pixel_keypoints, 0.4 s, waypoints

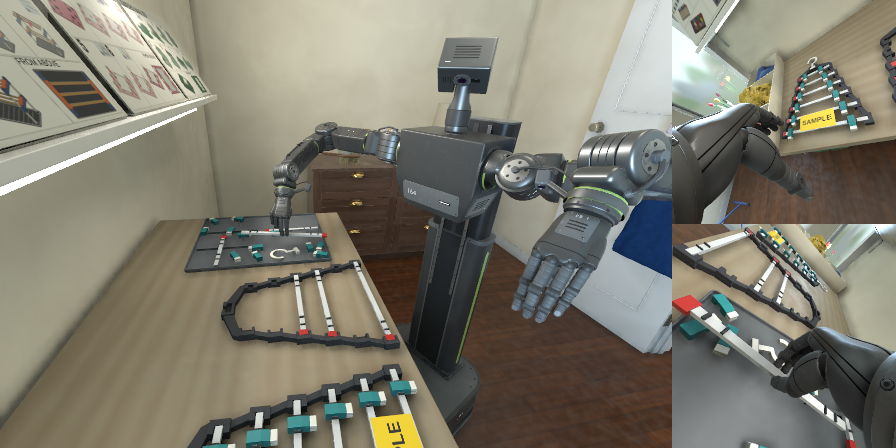R -170 26 1028, -4 90 43, -5 43 -90, 10, tips 12 28 104, 20 50 105, 6 51 105, -8 34 54, -18 33 49. L 278 94 421, -3 90 42, 78 -24 57, 81, tips 13 10 103, 18 -89 104, 3 -90 105, -11 -90 102, -24 -88 86. Base. Camera 523, 4 -91 -42

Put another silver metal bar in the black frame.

R468476397470529397466532407t500503499i500499500m500499499r500500500l500500500 L729481499712581500683621499 B500500500
